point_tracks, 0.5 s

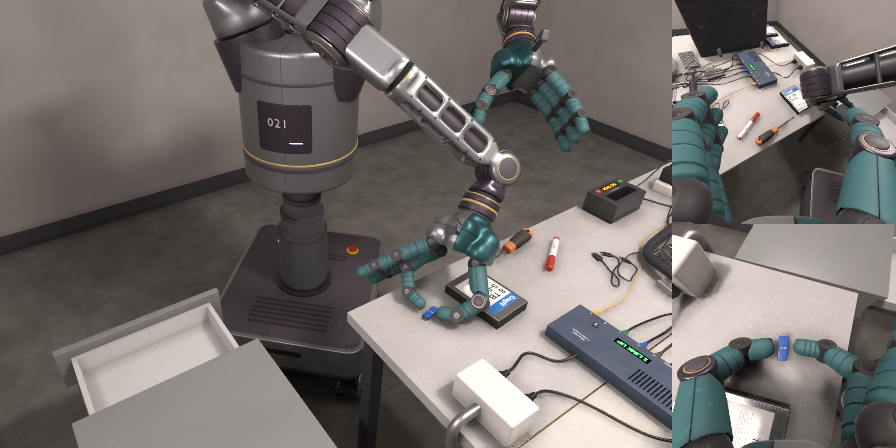R 198 191 1119, -45 89 -6, -79 -36 49, 27, tips 0 -29 208, 37 164 206, 0 26 211, -37 164 206. L 446 -232 1225, -9 89 -44, -98 -15 -10, 202, tips 0 120 232, 37 -117 234, 0 -117 234, -37 -117 234. Camera 1052, 1 -82 -57
0: (451.7, 261.8, 1.126)
1: (437.1, 317.1, 1.108)
2: (418.0, 307.3, 1.131)
3: (0.000, -0.029, 0.208)
4: (0.037, 0.164, 0.206)
5: (0.000, 0.026, 0.211)
6: (-0.037, 0.164, 0.206)
10: (521.8, 84.1, 1.278)
11: (480.2, 115.9, 1.213)
12: (569.7, 131.8, 1.236)
13: (0.000, 0.120, 0.232)
14: (0.037, -0.117, 0.234)
15: (0.000, -0.117, 0.234)
16: (-0.037, -0.117, 0.234)

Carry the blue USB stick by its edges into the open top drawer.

0: (451.7, 261.6, 1.126)
1: (434.5, 315.6, 1.111)
2: (420.3, 308.3, 1.128)
3: (0.000, -0.022, 0.208)
4: (0.037, 0.165, 0.206)
5: (0.000, 0.019, 0.211)
6: (-0.037, 0.165, 0.206)
10: (521.8, 84.0, 1.278)
11: (480.2, 115.8, 1.213)
12: (569.7, 131.6, 1.236)
